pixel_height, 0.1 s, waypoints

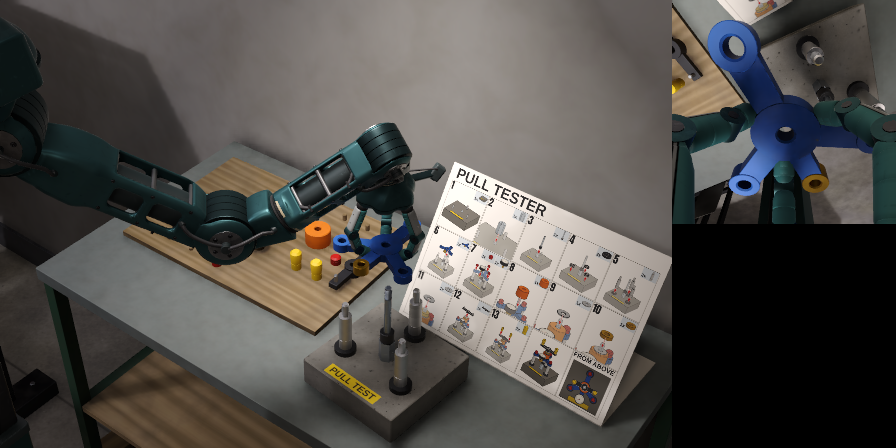R 69 1027 1283, 0 100 0, -12 0 -99, 49, tips 0 -32 151, 30 18 151, -27 16 151. Base. Camera 1271, -1 61 79, 100 1 0

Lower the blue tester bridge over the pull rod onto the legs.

R386254247500497500486t500526489i467484483m532478480 B499500500
